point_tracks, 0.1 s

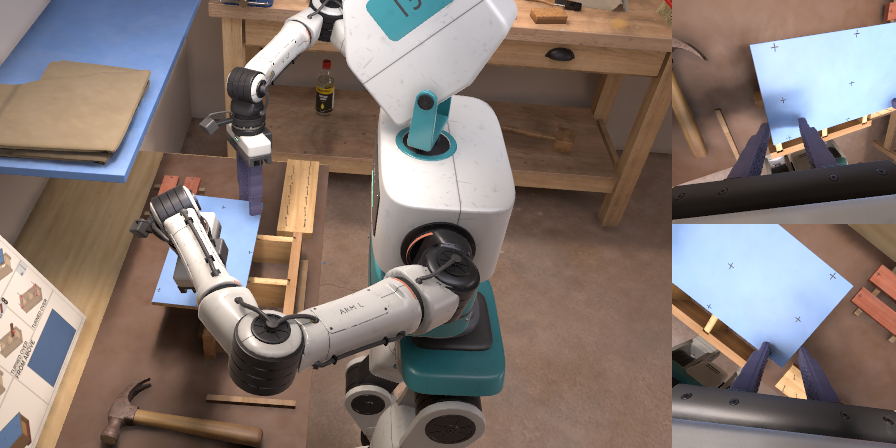R -178 -45 1525, -4 84 54, -45 -50 74, 48. L -205 125 1309, 14 57 81, 8 -82 56, 48. Base. Camera 1974, 6 -75 -66
0: (247.7, 149.7, 1.460)
1: (255.2, 209.2, 1.500)
2: (243.5, 193.5, 1.550)
10: (200.9, 257.8, 1.211)
11: (223.3, 276.7, 1.328)
12: (216.9, 310.3, 1.290)
base: (0.000, 0.000, 0.000)

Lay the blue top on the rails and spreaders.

0: (268.8, 154.6, 1.450)
1: (275.9, 214.4, 1.488)
2: (263.4, 200.2, 1.536)
10: (227.7, 261.8, 1.207)
11: (248.6, 279.0, 1.324)
12: (243.1, 311.3, 1.290)
